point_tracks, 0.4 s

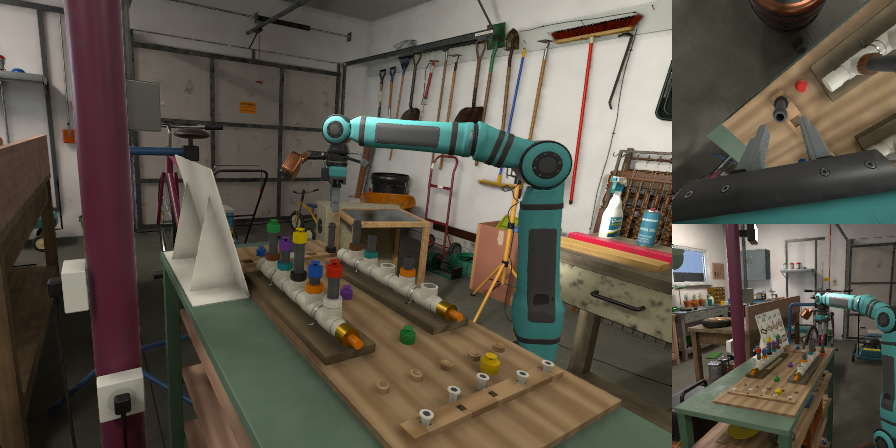R -4 -53 1186, -5 97 22, 10 22 -97, 42. Camera 376, 6 -97 -22
0: (335.7, 165.0, 1.160)
1: (332.6, 203.6, 1.216)
2: (334.7, 207.3, 1.156)

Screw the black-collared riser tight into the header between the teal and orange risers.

0: (334.3, 172.7, 1.172)
1: (329.4, 210.4, 1.228)
2: (334.8, 214.6, 1.170)
